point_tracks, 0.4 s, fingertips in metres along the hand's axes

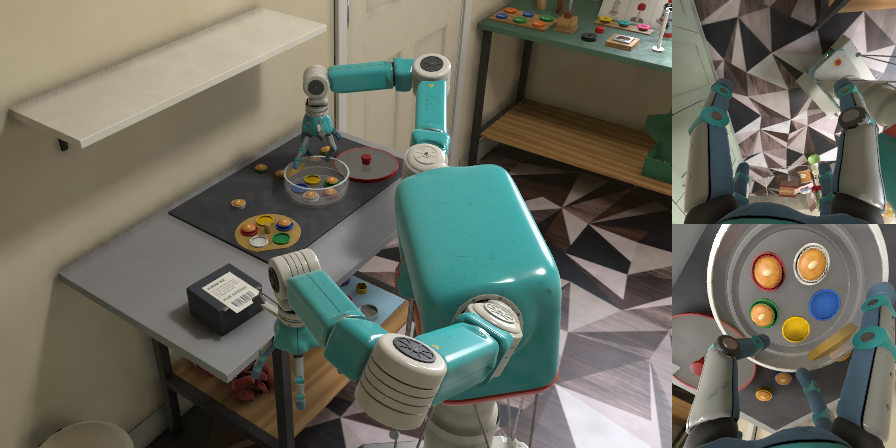R -48 -186 1993, 1 81 58, -80 -34 49, 45, tips 0 -29 123, 95 0 109, 0 29 123, -95 0 109. L -64 252 1271, 0 82 58, -8 -58 81, 126, tips 0 73 123, 73 0 123, 0 -73 123, -73 0 123. Base. Camera 1081, 0 -82 -57
0: (316.0, 113.9, 1.924)
1: (326.9, 157.5, 1.977)
2: (307.7, 150.4, 2.009)
3 thumb: (0.000, -0.029, 0.123)
4 index: (0.095, 0.000, 0.109)
5 middle: (0.000, 0.029, 0.123)
6 ring: (-0.095, 0.000, 0.109)
10: (295.8, 317.6, 1.202)
11: (296.4, 339.5, 1.331)
12: (299.3, 402.3, 1.212)
13 thumb: (0.000, 0.073, 0.123)
14 index: (0.073, 0.000, 0.123)
15 middle: (0.000, -0.073, 0.123)
16 ring: (-0.073, 0.000, 0.123)
base: (0.000, 0.000, 0.000)

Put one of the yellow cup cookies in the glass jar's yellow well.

0: (324.5, 101.2, 2.025)
1: (331.8, 144.4, 2.072)
2: (319.0, 135.2, 2.116)
4 index: (0.096, 0.000, 0.109)
6 ring: (-0.096, 0.000, 0.109)
10: (295.8, 317.6, 1.202)
11: (296.3, 339.5, 1.331)
12: (299.3, 402.2, 1.212)
